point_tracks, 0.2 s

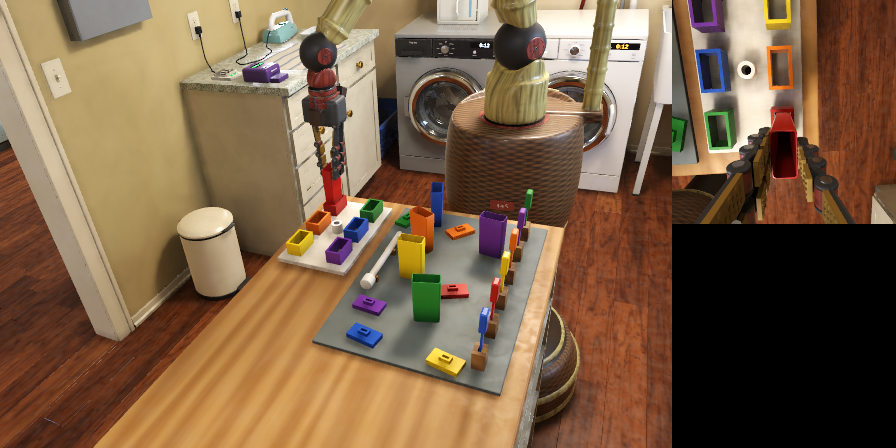R -13 -136 1314, 9 84 53, -89 -17 42, 25. Base. Camera 708, -10 -84 -53
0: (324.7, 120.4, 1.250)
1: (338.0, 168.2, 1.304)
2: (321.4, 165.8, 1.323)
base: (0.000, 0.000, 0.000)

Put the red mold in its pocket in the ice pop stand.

0: (324.9, 122.8, 1.253)
1: (337.1, 170.2, 1.309)
2: (322.6, 168.1, 1.325)
